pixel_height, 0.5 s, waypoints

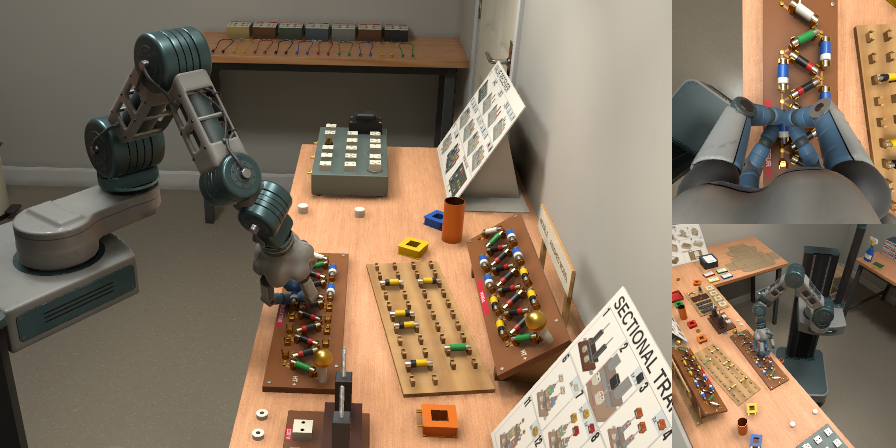R -69 753 1270, 15 86 49, 72 25 -65, 10, tips 0 -10 152, 7 0 150, 0 19 156, -20 0 156. Base. Camera 794, 1 44 90, 100 -1 0

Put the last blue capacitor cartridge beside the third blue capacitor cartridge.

R293290036500500500490t500509494i484500489m500471482r530499481 B500500500
